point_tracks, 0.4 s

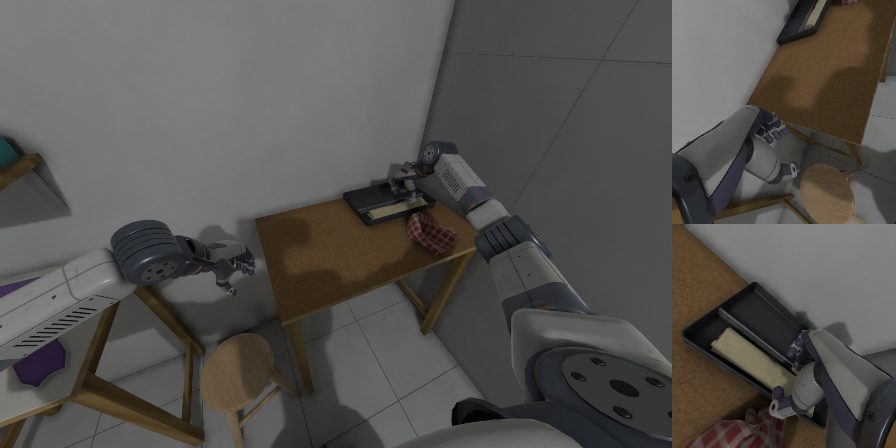R 241 -97 831, 3 80 60, -46 -52 71, 33, tips 15 13 109, 15 80 109, 6 43 75, -10 40 66, -21 40 59. L -221 130 518, 1 77 63, -28 61 -74, 46, tips 15 -16 124, 21 -77 126, 4 -77 125, -13 -78 122, -28 -79 109. Camera 520, 0 -77 -63
0: (405.1, 166.2, 0.759)
1: (404.7, 200.2, 0.812)
2: (395.2, 193.9, 0.850)
3: (0.015, 0.013, 0.109)
4: (0.015, 0.080, 0.109)
5: (0.006, 0.043, 0.075)
6: (-0.010, 0.040, 0.066)
7: (-0.021, 0.040, 0.059)
10: (222.6, 241.6, 0.442)
11: (230.6, 290.9, 0.494)
12: (247.7, 268.1, 0.543)
13: (0.015, -0.016, 0.124)
14: (0.021, -0.077, 0.126)
15: (0.004, -0.077, 0.125)
16: (-0.013, -0.078, 0.122)
17: (-0.028, -0.079, 0.109)

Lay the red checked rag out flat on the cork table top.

0: (413.3, 167.7, 0.727)
1: (413.7, 202.0, 0.785)
2: (400.4, 196.7, 0.815)
10: (222.7, 241.4, 0.442)
11: (230.7, 290.6, 0.494)
12: (247.7, 268.1, 0.543)
14: (0.021, -0.076, 0.126)
16: (-0.012, -0.078, 0.122)
17: (-0.028, -0.079, 0.110)
